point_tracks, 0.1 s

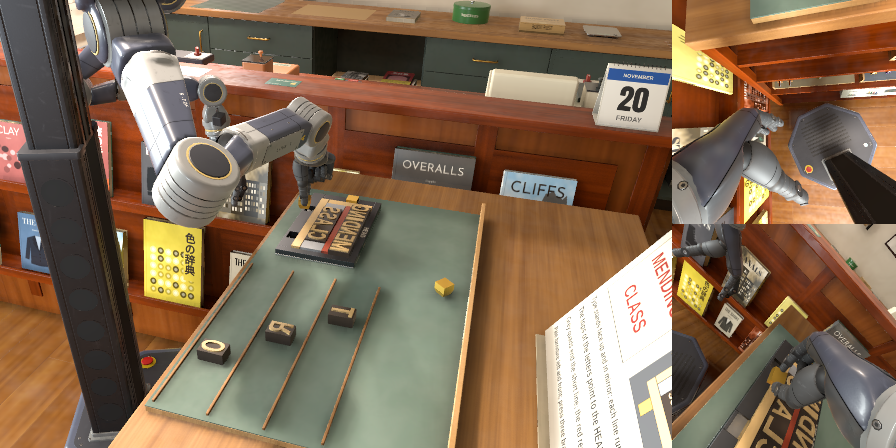R -63 -59 1207, -4 85 52, 10 -52 85, 8, tips 15 31 124, 15 63 125, 7 45 63, -10 43 56, -22 42 51. L -295 -80 1408, -51 85 16, -81 -41 -42, 96, tips 15 12 123, 21 -106 124, 4 -106 125, -13 -107 122, -28 -104 102. Base. Camera 645, 3 -86 -51
0: (305.6, 140.8, 1.145)
1: (303.8, 197.7, 1.195)
2: (305.7, 191.2, 1.219)
3: (0.015, 0.031, 0.124)
4: (0.015, 0.063, 0.125)
5: (0.007, 0.045, 0.063)
6: (-0.010, 0.043, 0.056)
7: (-0.022, 0.042, 0.051)
10: (236.8, 146.6, 1.389)
11: (190.9, 179.1, 1.384)
12: (234.1, 199.9, 1.432)
13: (0.015, 0.012, 0.123)
14: (0.021, -0.106, 0.124)
15: (0.004, -0.106, 0.125)
16: (-0.013, -0.107, 0.122)
17: (-0.028, -0.104, 0.102)
base: (0.000, 0.000, 0.000)

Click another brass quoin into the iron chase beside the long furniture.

0: (310.5, 138.1, 1.177)
1: (309.0, 192.4, 1.233)
2: (311.6, 188.1, 1.249)
3: (0.020, 0.067, 0.108)
4: (0.022, 0.029, 0.108)
5: (0.007, 0.044, 0.063)
6: (-0.011, 0.043, 0.055)
7: (-0.021, 0.042, 0.051)
10: (236.9, 146.6, 1.389)
11: (191.0, 179.1, 1.384)
12: (234.2, 199.9, 1.432)
